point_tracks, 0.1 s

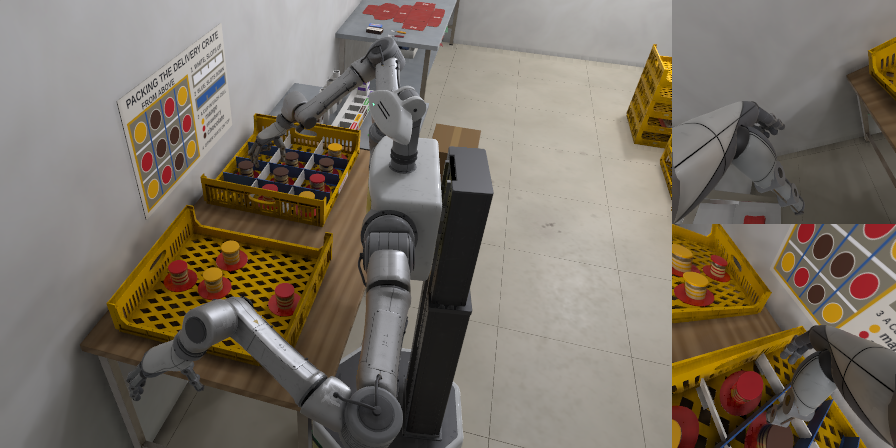R -241 -228 2006, -2 77 63, -97 14 -20, 79, tips 11 3 134, 26 98 136, 7 99 136, -11 43 71. L -349 336 1159, -2 78 63, 100 -2 6, 104, tips 9 10 133, 25 -112 135, 6 -113 135, -11 -113 131. Base. Camera 2032, 2 -78 -63
0: (266.8, 131.2, 1.930)
1: (282.3, 158.6, 2.016)
2: (255.2, 161.8, 1.996)
3: (0.011, 0.003, 0.134)
4: (0.026, 0.098, 0.136)
5: (0.007, 0.099, 0.136)
6: (-0.011, 0.043, 0.071)
10: (158.8, 346.9, 1.084)
11: (198.8, 382.0, 1.163)
12: (139.0, 384.2, 1.156)
13: (0.009, 0.010, 0.133)
14: (0.025, -0.112, 0.135)
15: (0.006, -0.113, 0.135)
16: (-0.011, -0.113, 0.131)
base: (0.000, 0.000, 0.000)

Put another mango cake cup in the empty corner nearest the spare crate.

0: (260.9, 140.0, 1.892)
1: (276.8, 167.6, 1.978)
2: (249.2, 171.3, 1.956)
10: (158.8, 346.8, 1.084)
11: (198.9, 381.9, 1.163)
12: (139.1, 384.1, 1.156)
